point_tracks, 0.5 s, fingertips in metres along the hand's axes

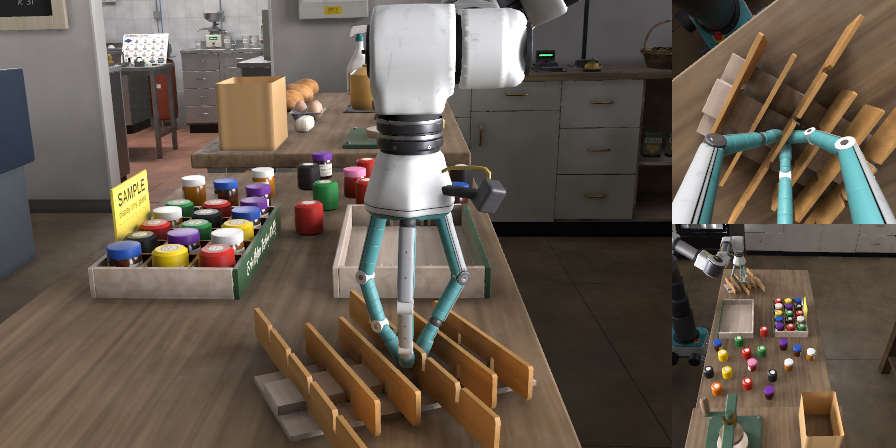R 72 127 731, 2 96 27, -93 12 -35, 0, tips 0 -8 199, 4 5 199, -4 4 198. Base. Camera 351, -3 -96 -27
0: (408.6, 235.6, 0.699)
1: (417.6, 350.8, 0.735)
2: (398.9, 354.6, 0.728)
3 thumb: (0.000, -0.008, 0.199)
4 index: (0.004, 0.005, 0.199)
5 middle: (-0.004, 0.004, 0.198)
base: (0.000, 0.000, 0.000)

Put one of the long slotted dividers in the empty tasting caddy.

0: (410.9, 149.1, 0.710)
1: (452.0, 262.4, 0.757)
2: (367.2, 274.3, 0.729)
3 thumb: (0.000, 0.033, 0.177)
4 index: (-0.042, -0.024, 0.166)
5 middle: (0.041, -0.024, 0.166)
